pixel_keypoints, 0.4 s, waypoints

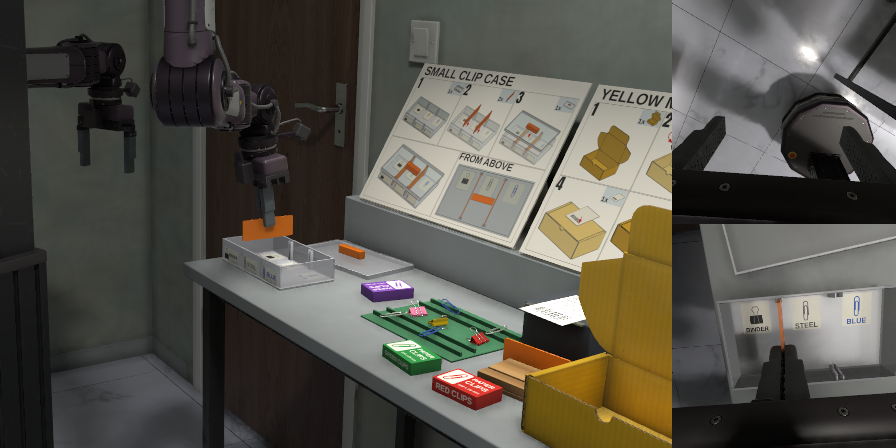R -123 -9 1621, 9 94 32, 57 21 -80, 1. L -465 -123 1846, -4 97 24, 86 15 -48, 110. Base. Camera 1274, 4 -97 -24

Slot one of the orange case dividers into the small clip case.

R423400502429495500433498503 L270320500 B500500500
